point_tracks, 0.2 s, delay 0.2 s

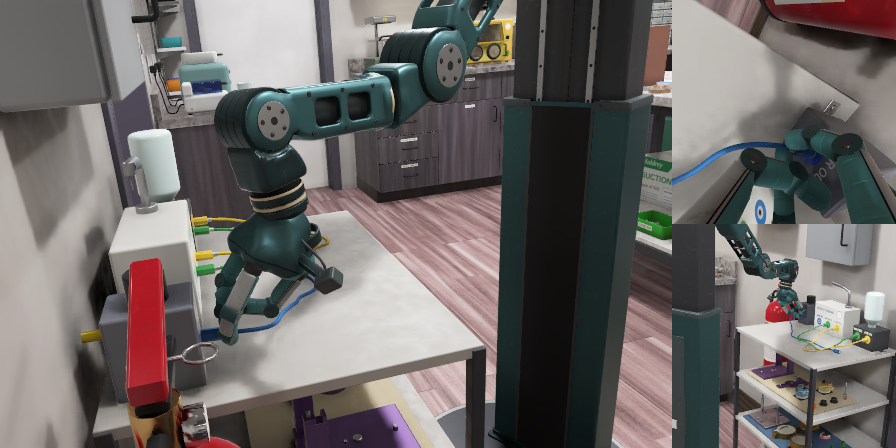R -116 125 616, -41 89 18, -87 -33 -36, 17, tips 0 29 105, 9 5 147, -9 5 146. Base. Camera 350, -7 -94 -33
0: (274.7, 239.1, 0.594)
1: (248.5, 336.4, 0.622)
2: (218.4, 328.2, 0.609)
3: (0.000, 0.029, 0.105)
4: (0.009, 0.005, 0.147)
5: (-0.009, 0.005, 0.146)
base: (0.000, 0.000, 0.000)

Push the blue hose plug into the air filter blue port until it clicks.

0: (261.8, 239.8, 0.591)
1: (228.3, 335.6, 0.616)
2: (210.5, 330.5, 0.608)
3: (0.000, 0.029, 0.106)
4: (-0.005, -0.002, 0.138)
5: (0.005, -0.002, 0.137)
